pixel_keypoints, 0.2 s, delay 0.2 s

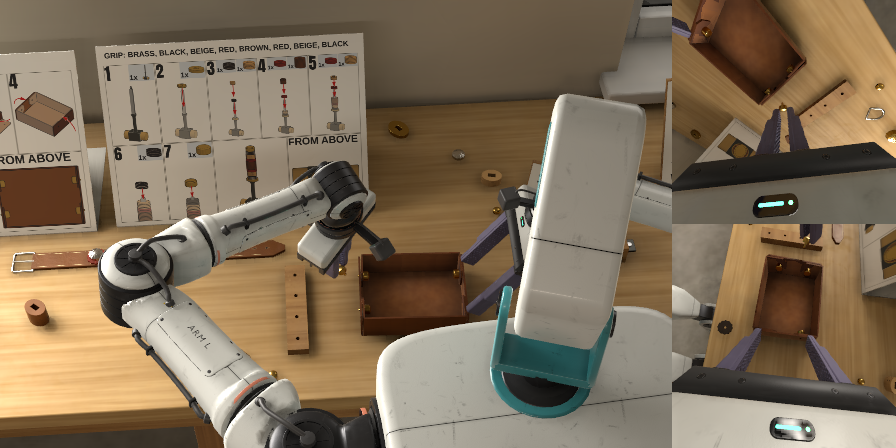R 211 88 1679, -50 56 66, -2 -77 63, 84. L -1 60 1674, -2 41 91, -57 74 -34, 13. Base. Camera 1407, -2 -64 -77

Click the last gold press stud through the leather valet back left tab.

R683526503641631504634550504 L510515503540585490542567490 B500500500
